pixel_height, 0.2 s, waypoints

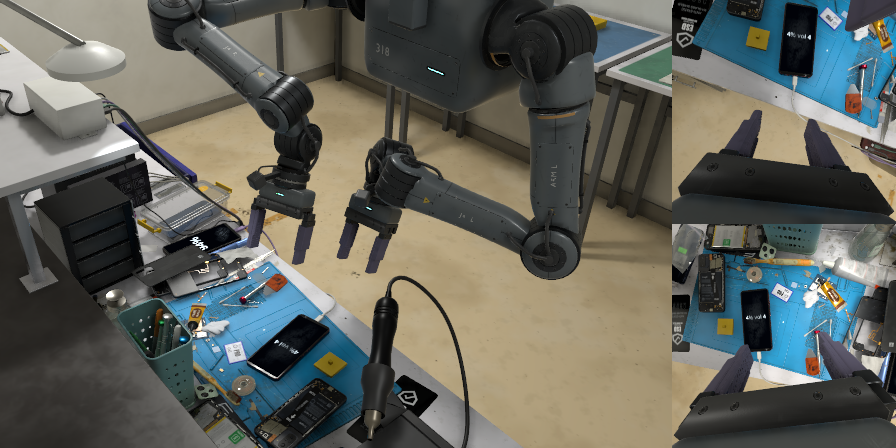R -107 754 1009, -21 91 -37, -86 1 51, 92. L 49 806 1046, -30 88 -36, -77 0 64, 60. Base. Camera 910, 0 57 82, 100 -1 0

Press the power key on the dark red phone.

R275240168496499503500 L357259104500500500500 B500500500
